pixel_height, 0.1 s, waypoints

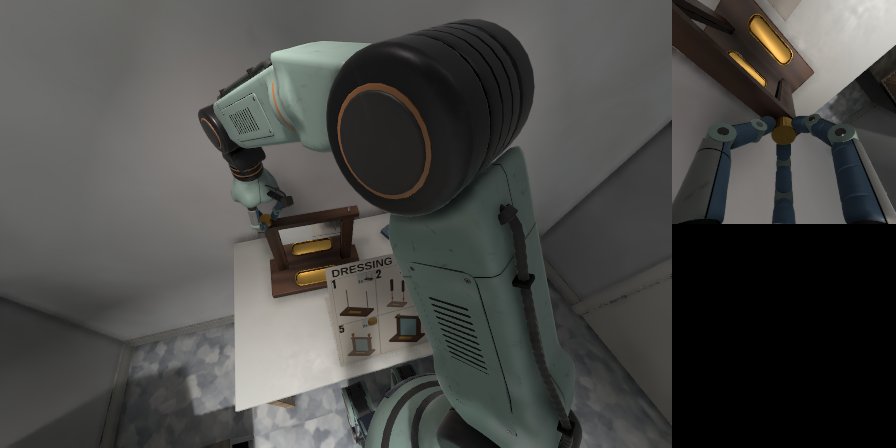R -170 486 384, 0 100 1, -89 0 -46, 22, tips 0 -19 145, 16 9 146, -17 9 146. Base. Camera 758, 0 80 60, 100 0 0

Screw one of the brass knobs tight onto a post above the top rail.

R265218271499580500486t500507498i492495496m508494496 B500500500
